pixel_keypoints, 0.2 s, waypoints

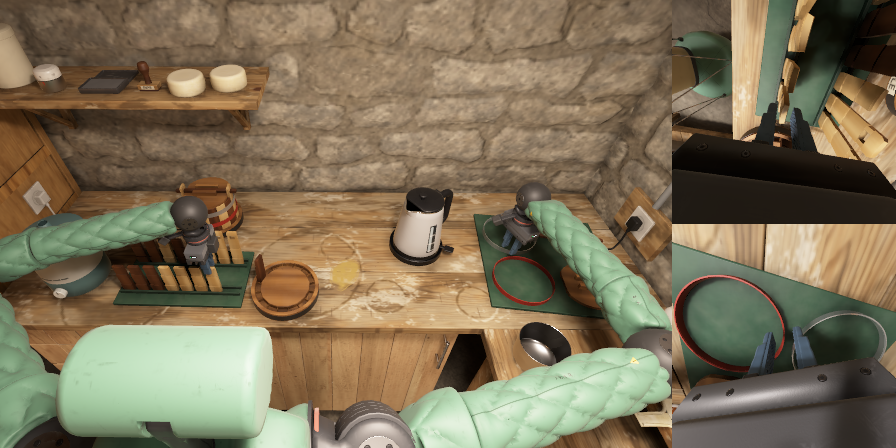R 557 75 1197, 0 71 70, -36 -65 67, 26. L -367 123 1074, -1 72 70, 3 -70 72, 20. Base. Camera 1873, 0 -71 -70

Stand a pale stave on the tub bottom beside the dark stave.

R684493500 L364526513376562509373574515 B500500500
